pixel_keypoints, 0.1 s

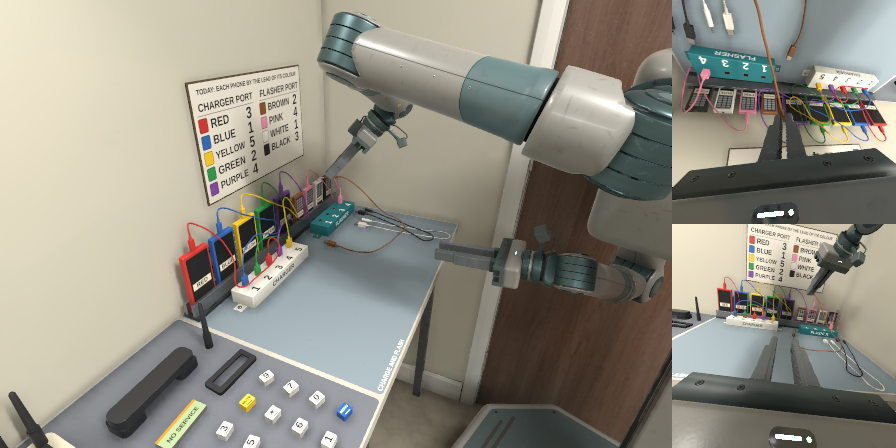R 245 62 862, -86 -13 49, 50 -41 76, 26. L -14 -143 1050, -64 64 41, -11 46 -88, 8. Base. Camera 569, -1 -89 -46

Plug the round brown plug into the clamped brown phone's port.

R660553500602545500608532500 L513368524490422510488419503 B500500500
